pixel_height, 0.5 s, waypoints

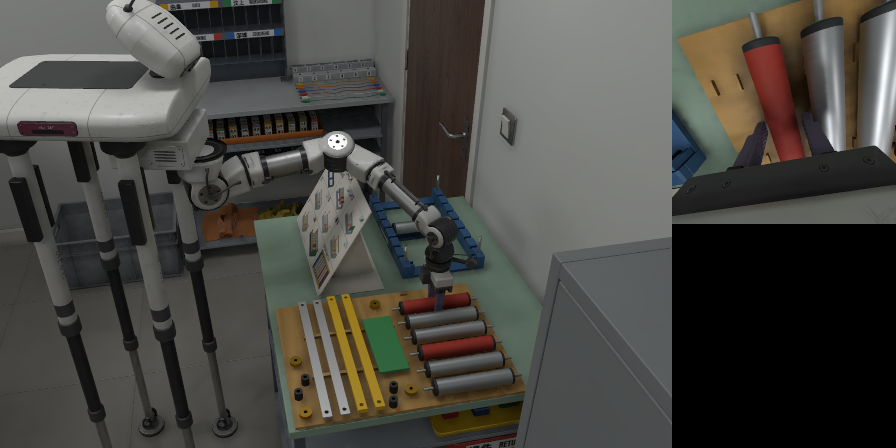R 247 1135 1369, -1 100 0, 18 0 -98, 48. Base. Camera 1169, -1 54 84, 100 2 0

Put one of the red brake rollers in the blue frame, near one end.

R434303028500500500479 B500500500
